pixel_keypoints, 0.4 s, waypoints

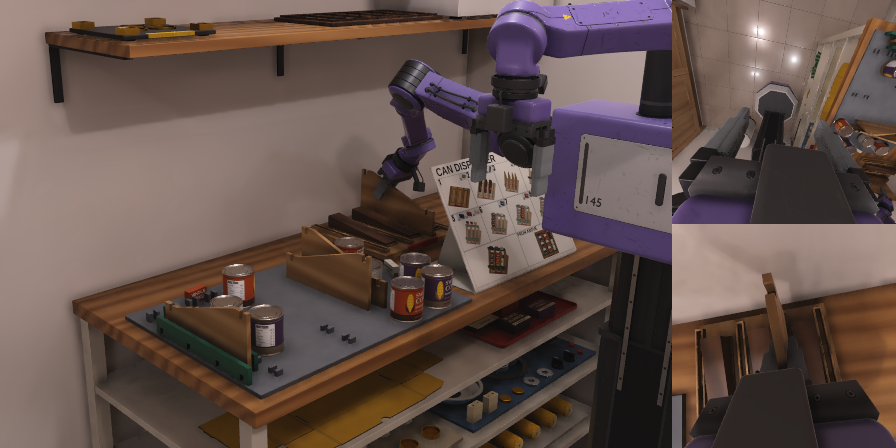R 125 -85 2239, -43 61 66, 71 -22 67, 13. L 253 -65 1191, -1 95 31, -70 -23 67, 94. Base. Camera 1599, 1 -95 -31

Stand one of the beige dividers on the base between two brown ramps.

R566413500542458502547455498 L676312500 B500500500
